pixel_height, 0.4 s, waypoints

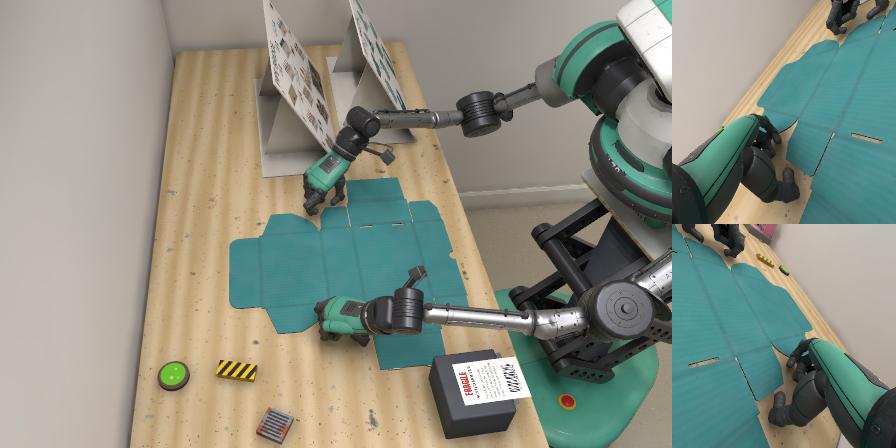R -11 1002 982, -10 99 -7, -74 -12 -66, 25, tips 17 19 106, 16 74 108, 6 44 75, -10 40 66, -21 39 60. L 26 1001 652, -11 99 6, 87 13 -47, 25, tips 17 -19 107, 16 -74 108, 6 -44 74, -10 -40 66, -21 -39 59. Base. Camera 1001, 1 73 68, 100 -2 0

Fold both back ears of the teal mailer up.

R323214000500500500501t500500500i500500500m500500500r500500500l500500500 L339325000500500500501t501500500i500500500m500500500r500500500l500500500 B500500500
